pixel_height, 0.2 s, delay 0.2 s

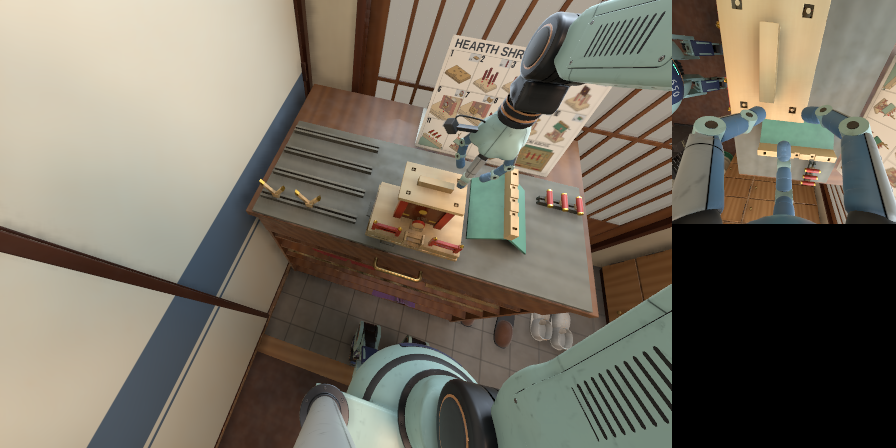R 297 444 326, -1 100 -4, 66 4 75, 48, tips 0 -32 147, 27 16 147, -28 16 147. Base. Camera 641, 0 91 42, 100 0 0

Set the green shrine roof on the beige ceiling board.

R494181170501552498499t500500500i499500500m500500500 B500500500
